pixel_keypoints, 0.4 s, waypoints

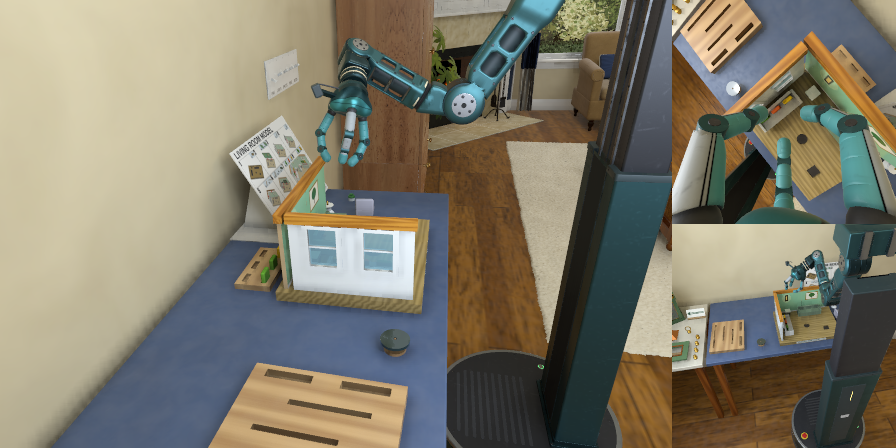R 11 -144 1004, -18 98 9, -13 -11 99, 45, tips 0 -31 153, 27 16 153, -26 15 152. Base. Camera 631, -5 -89 -44

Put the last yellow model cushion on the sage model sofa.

R510318505502400509499402502i500500500m500500500 B594495435
